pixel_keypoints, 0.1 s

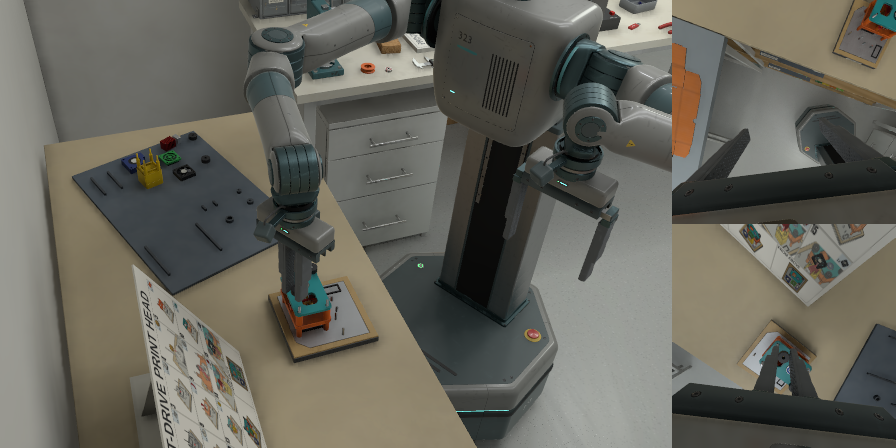R -71 112 1258, -4 75 66, -78 -44 45, 19. L 342 43 1178, -4 75 66, -74 -46 49, 128. Base. Camera 1043, 4 -75 -66

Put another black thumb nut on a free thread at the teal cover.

R460533486465614490455608481 L726452500 B500500500
